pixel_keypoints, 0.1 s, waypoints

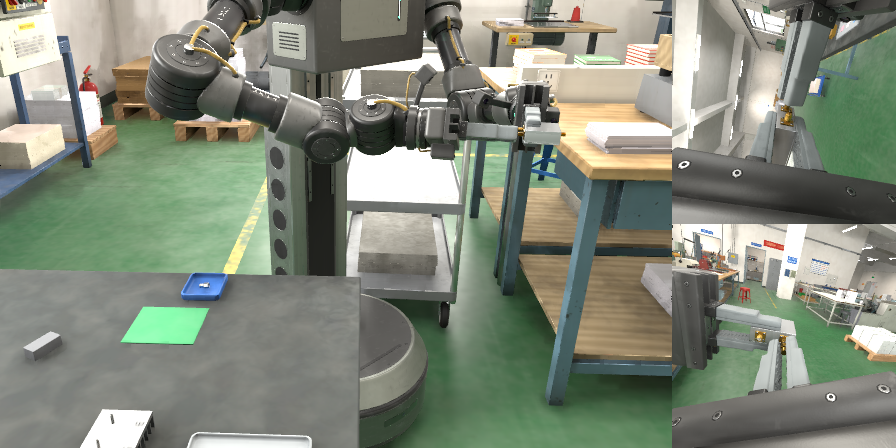R 261 -136 872, 97 10 -24, -24 -2 -97, 7. L 299 -141 880, -26 39 -88, 0 91 41, 19. Camera 468, 0 -91 -41

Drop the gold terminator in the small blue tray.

R591356500670369496671359504 L691335500693371495694351504
